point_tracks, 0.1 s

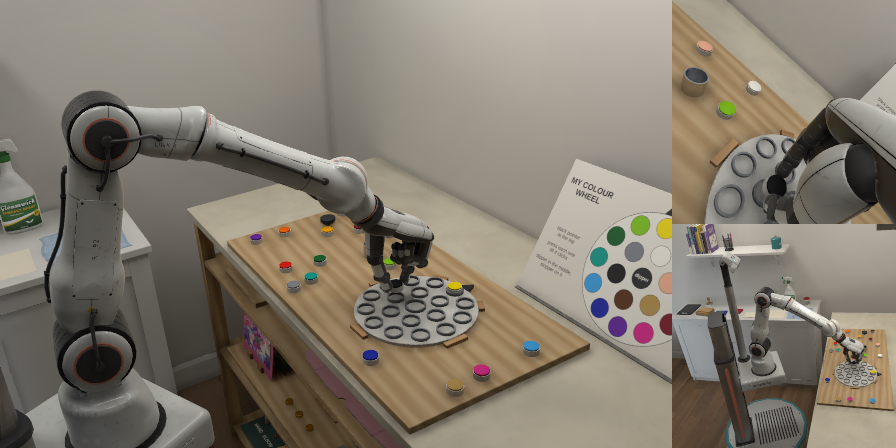R 121 111 1424, 7 89 44, 79 -32 52, 12, tips 21 44 177, 22 90 178, 10 64 89, -14 60 80, -31 59 72. Base. Camera 805, -7 -90 -44
0: (392.7, 225.2, 1.371)
1: (389.0, 280.9, 1.416)
2: (400.6, 275.2, 1.432)
3: (0.021, 0.044, 0.177)
4: (0.022, 0.090, 0.178)
5: (0.010, 0.064, 0.089)
6: (-0.014, 0.060, 0.080)
7: (-0.031, 0.059, 0.072)
base: (0.000, 0.000, 0.000)

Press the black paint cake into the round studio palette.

0: (392.2, 226.8, 1.373)
1: (391.1, 281.6, 1.420)
2: (398.4, 278.0, 1.431)
3: (0.022, 0.054, 0.174)
4: (0.023, 0.081, 0.175)
5: (0.010, 0.063, 0.089)
6: (-0.014, 0.062, 0.079)
